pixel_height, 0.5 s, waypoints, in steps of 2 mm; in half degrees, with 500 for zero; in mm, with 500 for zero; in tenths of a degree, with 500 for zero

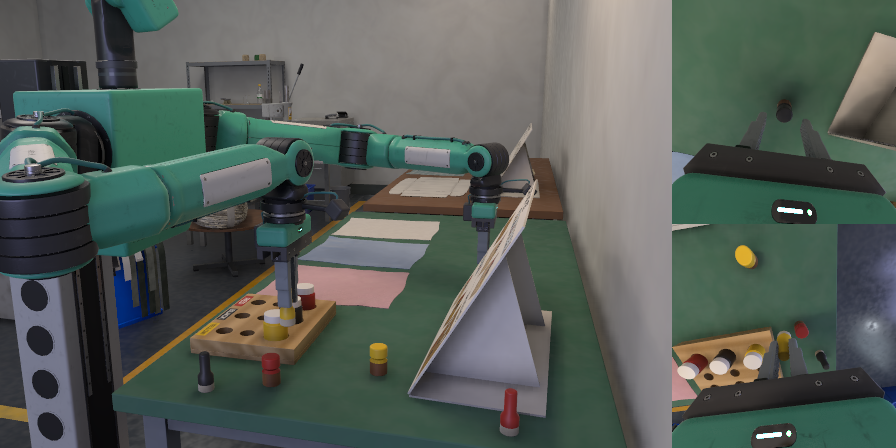R -79 320 920, 1 100 -1, -29 0 -96, 15. L 316 372 1327, 0 100 0, -29 0 -96, 51. Base. Camera 1250, 0 22 98, 100 2 0

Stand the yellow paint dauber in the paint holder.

R248285459500500501495 L482254439500500500510 B500500500
